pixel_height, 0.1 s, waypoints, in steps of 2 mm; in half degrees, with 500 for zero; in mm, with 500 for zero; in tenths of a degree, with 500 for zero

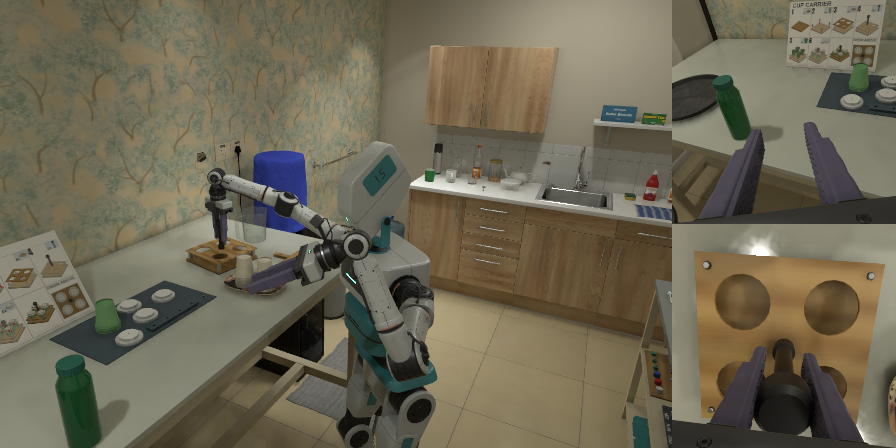R -469 743 1875, 0 100 0, 74 0 -68, 37. L -181 519 1019, -91 41 4, 4 0 100, 42. Base. Camera 1920, 1 34 94, 100 -2 0

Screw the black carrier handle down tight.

R220236588500532500490 L255282700500500500500 B500500500
